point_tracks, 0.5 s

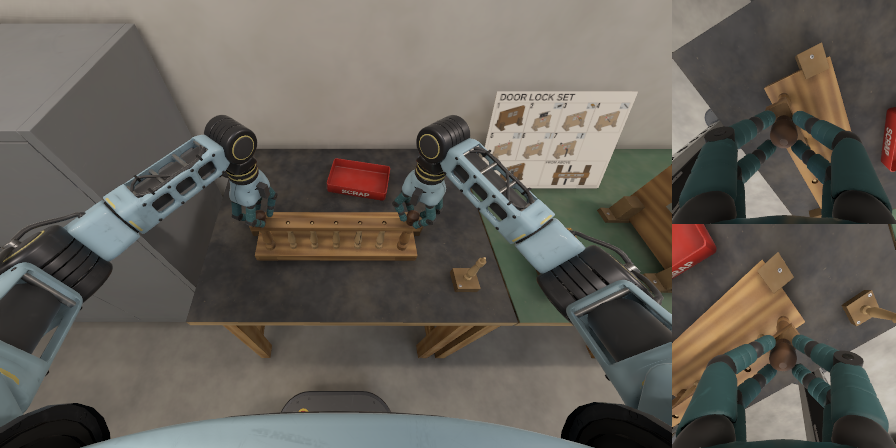R 186 -21 674, 0 58 82, 81 48 -34, 17, tips 18 -16 131, 19 16 131, -19 17 131, -19 -16 131. L -185 -22 676, 0 57 82, 43 -74 51, 17, tips 19 17 131, 19 -17 131, -19 -16 131, -19 16 131. Base. Head 0 55. Camera 731, 0 -57 -82
0: (426.3, 178.8, 0.576)
1: (406.0, 210.6, 0.680)
2: (419.8, 217.8, 0.668)
3: (0.018, -0.016, 0.131)
4: (0.019, 0.016, 0.131)
5: (-0.019, 0.017, 0.131)
6: (-0.019, -0.016, 0.131)
10: (245.0, 178.8, 0.577)
11: (262.3, 208.3, 0.685)
12: (253.4, 219.5, 0.666)
13: (0.019, 0.017, 0.131)
14: (0.019, -0.017, 0.131)
15: (-0.019, -0.016, 0.131)
16: (-0.019, 0.016, 0.131)
base: (0.000, 0.000, 0.000)
head: (-0.002, 0.961)

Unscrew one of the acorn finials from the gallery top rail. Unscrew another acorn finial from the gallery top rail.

0: (425.9, 178.9, 0.577)
1: (407.8, 212.3, 0.678)
2: (417.6, 216.2, 0.672)
3: (0.018, -0.010, 0.131)
4: (0.019, 0.010, 0.131)
5: (-0.019, 0.010, 0.131)
6: (-0.019, -0.010, 0.131)
10: (245.2, 179.1, 0.577)
11: (260.4, 210.2, 0.682)
12: (255.9, 217.8, 0.669)
13: (0.019, 0.009, 0.131)
14: (0.019, -0.009, 0.131)
15: (-0.019, -0.010, 0.131)
16: (-0.019, 0.009, 0.131)
head: (0.000, 0.959)
